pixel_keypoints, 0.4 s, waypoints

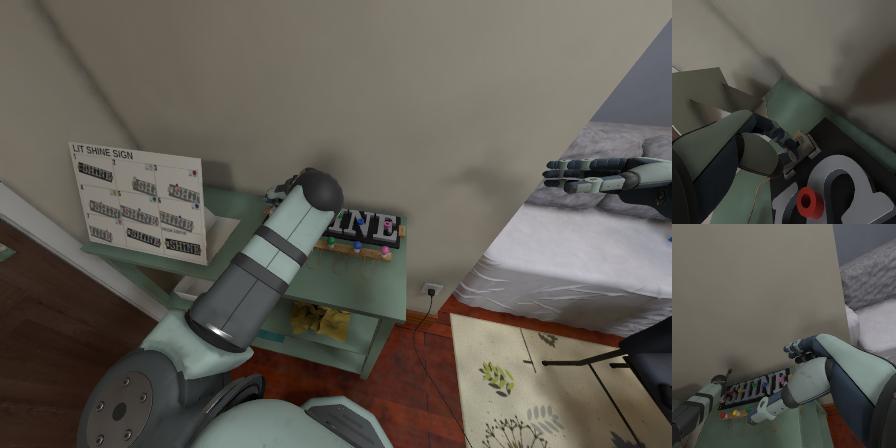R 304 -63 299, -85 -9 51, 50 -42 76, 81, tips 13 -10 103, 18 89 104, 3 90 105, -11 90 102. L -201 -66 779, -22 56 80, 95 31 4, 6, tips 13 -33 102, 18 -43 102, 5 -60 107, -8 -37 47. Base. Camera 558, 0 -69 -72

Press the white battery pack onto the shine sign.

R871426498737446499716415499 L438433504444472503440470505t503479489i500504498m500520491r500500500 B500500500
